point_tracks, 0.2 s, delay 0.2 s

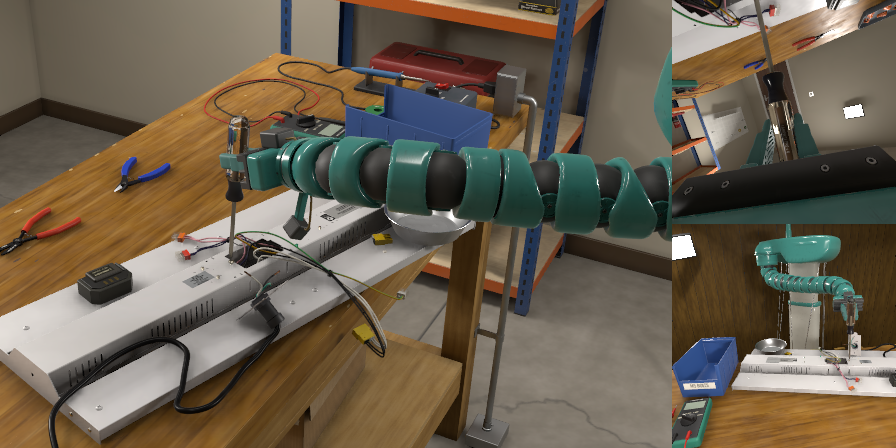R -138 -92 1343, -68 -12 72, -72 28 -63, 25. Camera 808, 3 -87 -49
0: (292.3, 163.4, 1.256)
1: (249.6, 153.6, 1.358)
2: (224.1, 161.1, 1.329)

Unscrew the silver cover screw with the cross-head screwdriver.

0: (293.4, 165.7, 1.264)
1: (241.0, 160.4, 1.354)
2: (230.1, 164.1, 1.341)
